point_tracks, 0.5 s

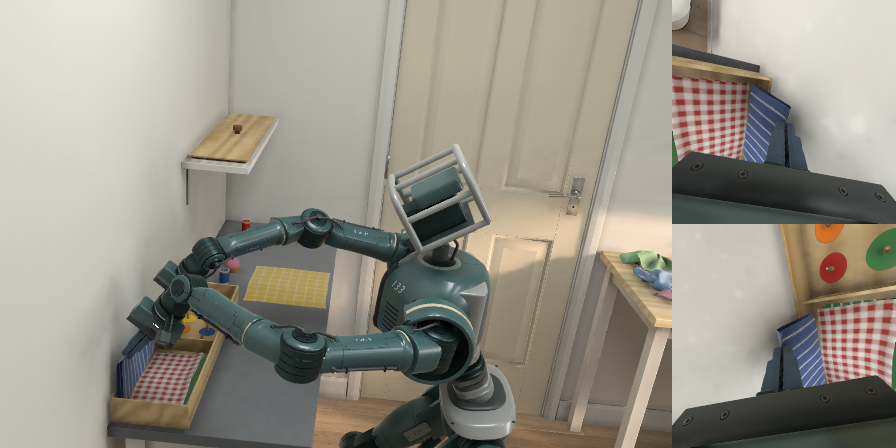R -439 209 1631, -68 67 30, 73 65 21, 2. L -448 275 1452, -68 67 29, -73 -65 -22, 2. Base. Camera 1752, 9 -93 -36
0: (184.8, 276.7, 1.595)
1: (151.3, 305.8, 1.629)
2: (158.4, 311.4, 1.633)
10: (162.4, 314.9, 1.417)
11: (124.9, 346.7, 1.450)
12: (132.9, 352.8, 1.455)
base: (0.000, 0.000, 0.000)

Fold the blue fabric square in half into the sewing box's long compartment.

0: (184.5, 278.6, 1.597)
1: (150.7, 307.3, 1.631)
2: (158.5, 313.4, 1.636)
10: (162.1, 317.1, 1.419)
11: (124.5, 348.7, 1.452)
12: (132.9, 355.1, 1.457)
